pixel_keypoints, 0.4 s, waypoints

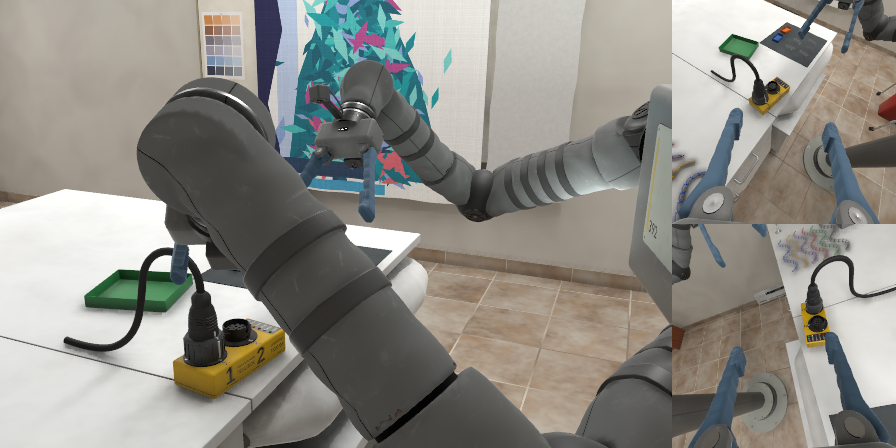R -16 -18 995, -27 83 -48, -87 1 50, 124. L -94 45 703, -2 40 92, 100 0 2, 124. Camera 487, -1 -95 -30

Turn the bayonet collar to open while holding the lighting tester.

R452492475464616500388586502 L306571692396656628285642666
